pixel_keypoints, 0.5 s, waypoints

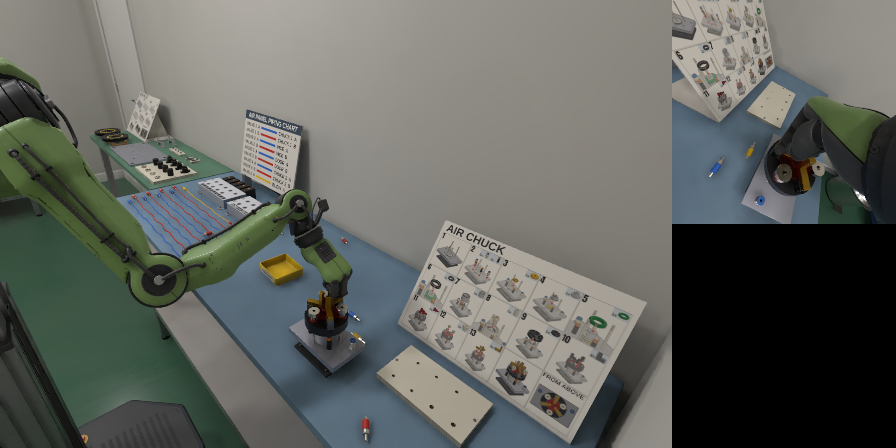R 4 154 818, 6 80 60, 69 40 -61, 0, tips 8 51 121, 19 40 122, 6 45 69, -10 41 60. Base. Camera 678, 3 -88 -47

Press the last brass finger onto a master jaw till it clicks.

R498509467499570470505576470t505491504i500511504m500499505r500499505 B500500500
